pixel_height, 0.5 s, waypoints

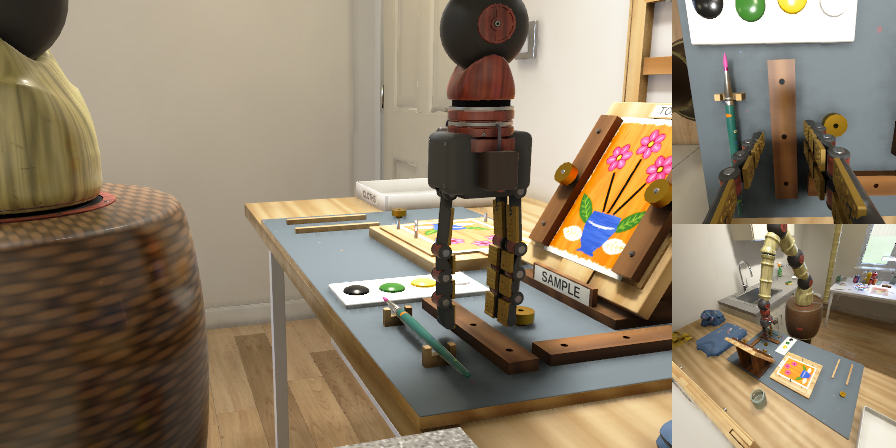R 141 224 636, 0 100 0, 96 0 29, 50. Base. Camera 270, 0 21 98, 100 1 0

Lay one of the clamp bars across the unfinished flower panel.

R471316033500500499460 B500500500
